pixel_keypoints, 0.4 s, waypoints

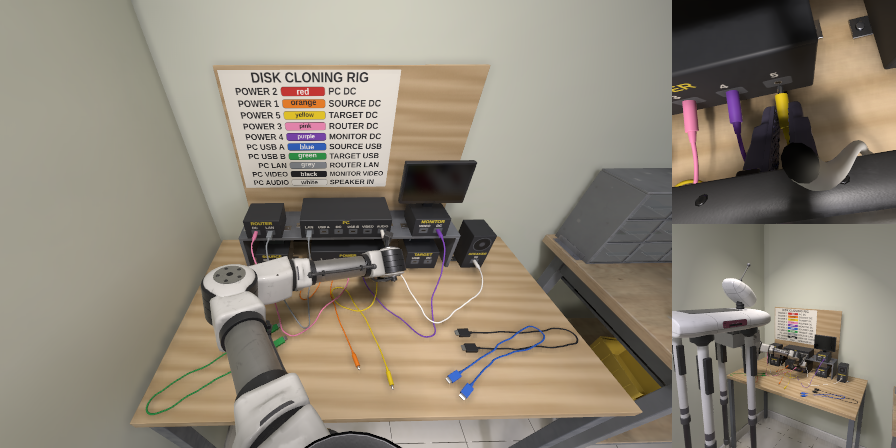R 132 148 830, -1 24 97, 100 -2 1, 10. Base. Camera 672, 0 -79 -61

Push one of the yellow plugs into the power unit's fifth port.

R544554515535560513541560513
